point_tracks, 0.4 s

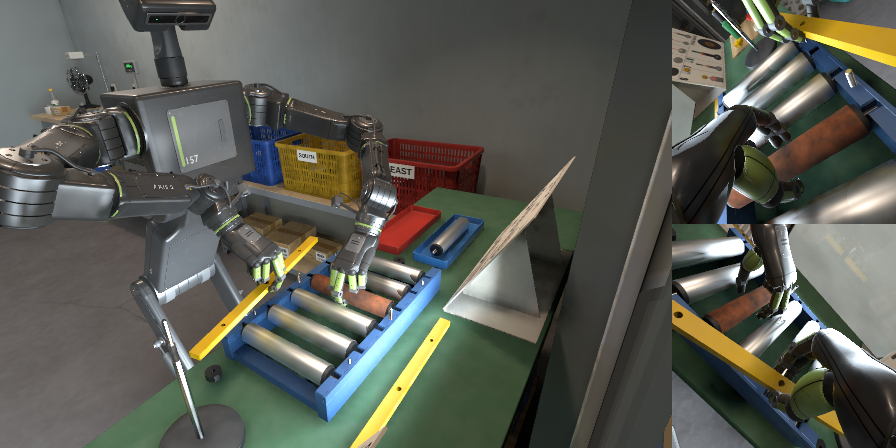R -145 123 810, 6 90 44, 92 12 -37, 17, tips 15 30 125, 23 62 125, 5 61 125, -10 43 56, -22 41 51. L 30 150 857, 7 90 43, 60 -38 70, 50, tips 15 -14 124, 24 -79 126, 6 -79 125, -10 -40 66, -22 -39 60. Base. Camera 562, -6 -90 -43
0: (257.6, 231.1, 0.757)
1: (258.6, 280.1, 0.817)
2: (273.5, 283.2, 0.803)
3: (0.015, 0.030, 0.125)
4: (0.023, 0.062, 0.125)
5: (0.005, 0.061, 0.125)
6: (-0.010, 0.043, 0.056)
7: (-0.022, 0.041, 0.051)
10: (345.7, 243.3, 0.806)
11: (357.5, 283.0, 0.881)
12: (339.4, 298.8, 0.832)
13: (0.015, -0.014, 0.124)
14: (0.024, -0.079, 0.126)
15: (0.006, -0.079, 0.125)
16: (-0.010, -0.040, 0.066)
17: (-0.022, -0.039, 0.060)
base: (0.000, 0.000, 0.000)

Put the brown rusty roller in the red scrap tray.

0: (257.5, 230.6, 0.757)
1: (261.6, 280.3, 0.814)
2: (270.4, 282.2, 0.806)
3: (0.016, 0.052, 0.117)
4: (0.022, 0.053, 0.122)
5: (0.005, 0.049, 0.120)
6: (-0.010, 0.042, 0.056)
7: (-0.022, 0.042, 0.051)
10: (345.7, 244.6, 0.807)
11: (357.6, 284.1, 0.883)
12: (339.4, 300.0, 0.833)
15: (0.007, -0.081, 0.126)
17: (-0.021, -0.039, 0.060)
